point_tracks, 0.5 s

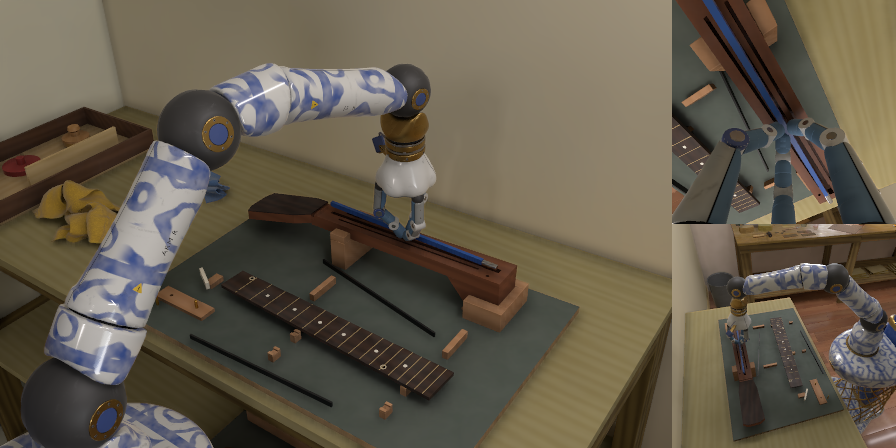R 114 10 1234, 7 79 61, 99 1 -13, 2, tips 0 -8 145, 11 6 147, -6 2 145. Base. Camera 777, -5 -85 -53
0: (404.6, 167.0, 1.161)
1: (398.7, 229.1, 1.236)
2: (412.3, 229.3, 1.233)
3: (0.000, -0.008, 0.145)
4: (0.011, 0.006, 0.147)
5: (-0.006, 0.002, 0.145)
base: (0.000, 0.000, 0.000)

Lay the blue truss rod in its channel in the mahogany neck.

0: (407.3, 168.0, 1.159)
1: (399.9, 229.2, 1.236)
2: (415.8, 229.3, 1.233)
3: (0.000, 0.006, 0.138)
4: (-0.011, -0.006, 0.132)
5: (0.012, -0.006, 0.133)
